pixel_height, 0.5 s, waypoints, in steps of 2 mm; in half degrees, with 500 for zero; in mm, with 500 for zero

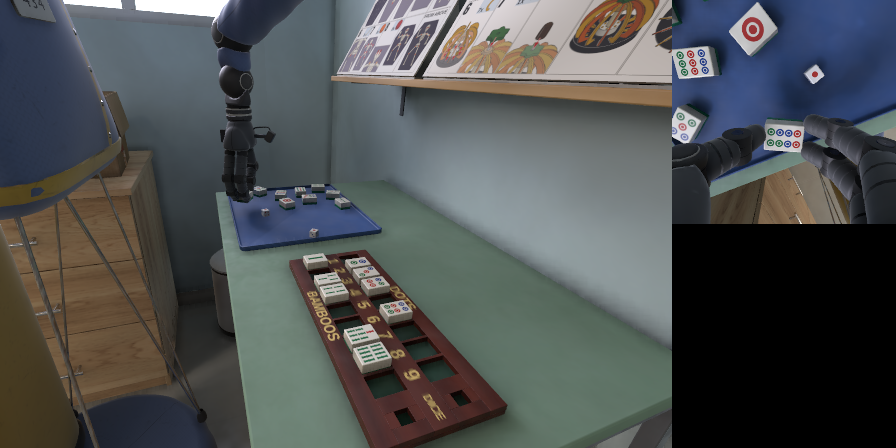R -228 283 849, 0 100 0, -13 0 -99, 36, tips 0 -30 176, 15 29 178, -15 28 178. Camera 1141, 1 40 92, 100 -3 0

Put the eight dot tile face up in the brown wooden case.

R275203440500538500486t500505499i500496499m500496499
